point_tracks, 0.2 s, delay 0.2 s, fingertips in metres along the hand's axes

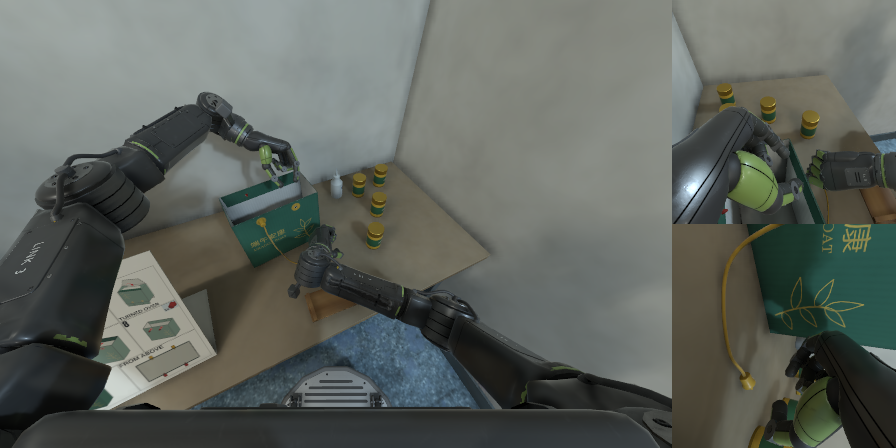R -2 67 699, 61 12 79, -57 -62 54, 16, tips 17 25 106, 17 69 107, 6 44 74, -10 41 66, -21 39 60. L -127 -115 586, 31 91 28, -86 39 -34, 14, tips 16 -26 124, 15 -68 125, 6 -44 74, -10 -40 66, -21 -39 59. Base. Head 0 50. Camera 1412, 0 -64 -77
0: (307.3, 242.2, 0.604)
1: (337.7, 248.3, 0.689)
2: (331.1, 240.5, 0.709)
3 thumb: (0.017, 0.025, 0.106)
4 index: (0.017, 0.069, 0.107)
5 middle: (0.006, 0.044, 0.074)
6 ring: (-0.010, 0.041, 0.066)
7 little: (-0.021, 0.039, 0.060)
10: (268.6, 132.2, 0.553)
11: (280.3, 181.2, 0.580)
12: (292.5, 177.0, 0.592)
13 thumb: (0.016, -0.026, 0.124)
14 index: (0.015, -0.068, 0.125)
15 middle: (0.006, -0.044, 0.074)
16 ring: (-0.010, -0.040, 0.066)
17 little: (-0.021, -0.039, 0.059)
base: (0.000, 0.000, 0.000)
head: (-0.001, 0.871)

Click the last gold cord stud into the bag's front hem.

0: (307.0, 245.5, 0.633)
1: (337.4, 252.9, 0.712)
2: (331.9, 244.6, 0.732)
3 thumb: (0.017, 0.024, 0.106)
5 middle: (0.006, 0.043, 0.074)
6 ring: (-0.010, 0.040, 0.065)
10: (268.5, 132.2, 0.553)
11: (280.1, 181.2, 0.580)
12: (292.4, 176.9, 0.592)
13 thumb: (0.015, -0.026, 0.124)
14 index: (0.016, -0.067, 0.125)
16 ring: (-0.010, -0.040, 0.065)
17 little: (-0.021, -0.040, 0.060)
head: (0.000, 0.871)
